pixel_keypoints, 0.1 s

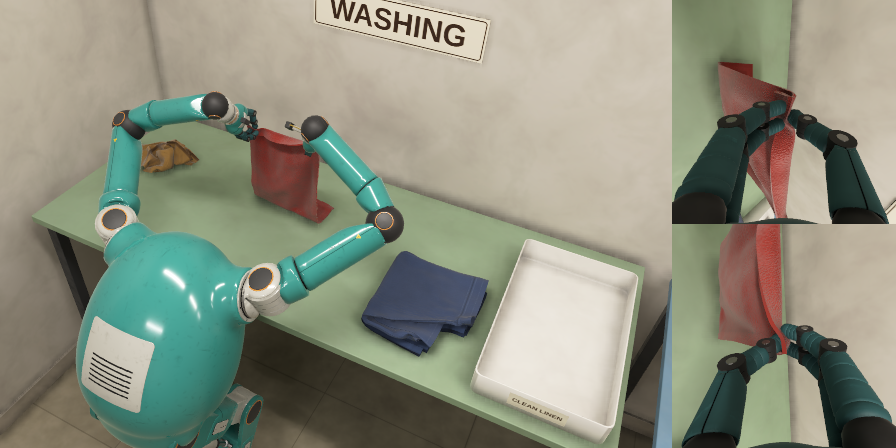R -67 -240 1734, -6 -1 100, 34 -94 1, 0, tips 0 -6 146, 12 4 148, -12 6 147. L -256 -291 1826, 30 12 95, 34 -94 1, 0, tips 0 12 146, 12 -5 146, -12 -6 147. Base. Camera 1297, 3 -75 -66

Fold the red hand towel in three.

R473383499470402498473388500t500518491i500484492m500486494 L395355499413373499411377499t500482491i500511495m500513494 B500500500
